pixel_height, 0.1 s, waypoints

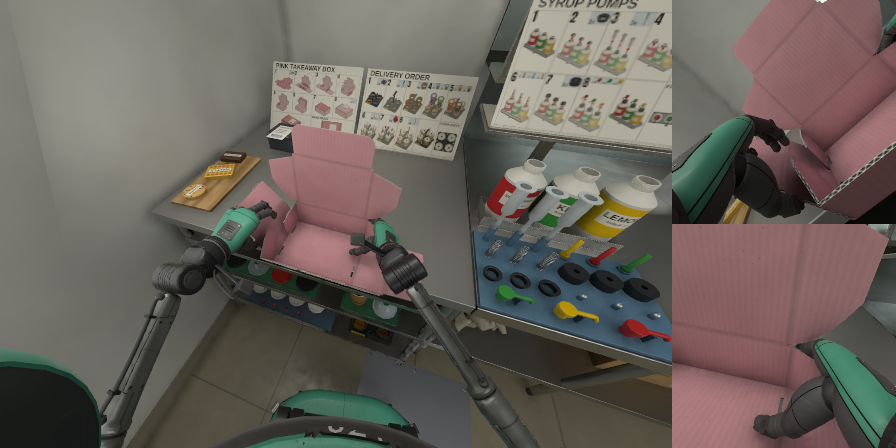R 68 484 389, -44 79 42, 41 -24 88, 77, tips 24 4 125, 21 99 125, 4 94 125, -12 91 122, -28 92 108. L -183 420 375, 13 77 63, -39 62 -68, 64, tips 13 -6 124, 24 -84 125, 6 -84 125, -10 -40 66, -21 -39 60. Base. Head 7 42. Camera 508, 0 73 68, 100 1 0

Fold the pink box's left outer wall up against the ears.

R359242011500500498503t490496500i500498500m500499500r500501500l500500500 L258233068488505492492t505492500i500501500m500500500l500500500 B500500500 E502499
